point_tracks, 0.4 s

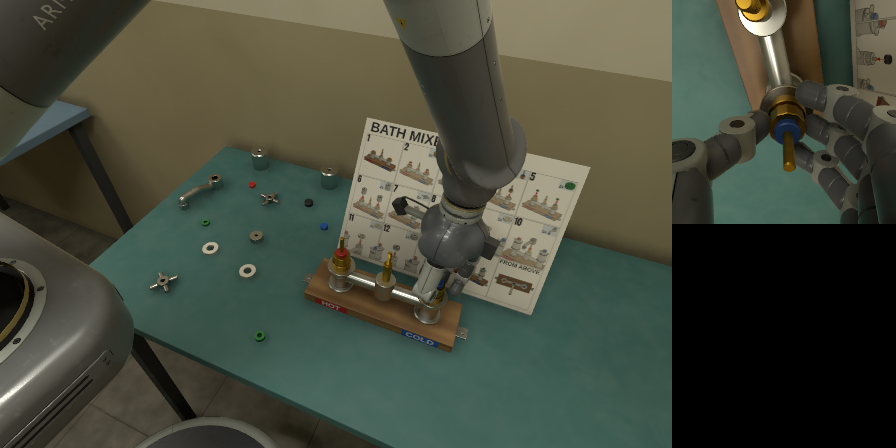R 175 105 667, -1 70 71, 62 -55 56, 26, tips 0 -23 176, 30 18 177, 0 26 179, -30 16 177. Camera 661, 1 -71 -70
0: (450.4, 236.7, 0.582)
1: (428.7, 292.0, 0.654)
2: (441.3, 275.1, 0.680)
3: (0.000, -0.023, 0.176)
4: (0.030, 0.018, 0.177)
5: (0.000, 0.026, 0.179)
6: (-0.030, 0.016, 0.177)

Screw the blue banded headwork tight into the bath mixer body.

0: (450.0, 235.5, 0.584)
1: (426.3, 282.9, 0.668)
2: (444.1, 282.6, 0.669)
3: (0.000, -0.017, 0.174)
4: (0.030, 0.017, 0.177)
5: (0.000, 0.019, 0.177)
